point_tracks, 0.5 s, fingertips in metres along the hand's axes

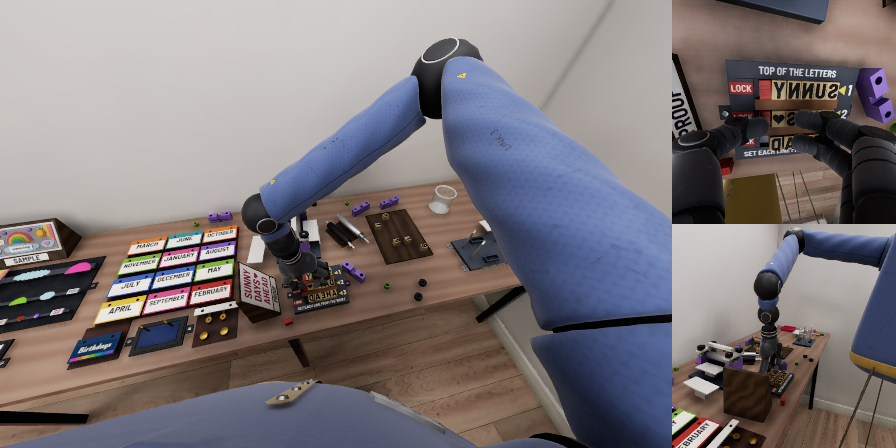R -86 200 755, 20 62 76, 96 -28 -2, 26, tips 0 -29 166, 15 20 161, -15 20 161. Base. Camera 753, 0 -67 -75
0: (298.1, 265.4, 0.664)
1: (303.0, 284.3, 0.755)
2: (316.2, 280.5, 0.755)
3 thumb: (0.000, -0.029, 0.166)
4 index: (0.015, 0.020, 0.161)
5 middle: (-0.015, 0.020, 0.161)
base: (0.000, 0.000, 0.000)

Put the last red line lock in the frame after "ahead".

0: (290.1, 274.5, 0.626)
1: (295.2, 290.5, 0.722)
2: (306.1, 293.4, 0.711)
3 thumb: (0.000, -0.021, 0.158)
4 index: (0.015, 0.019, 0.160)
5 middle: (-0.015, 0.020, 0.160)
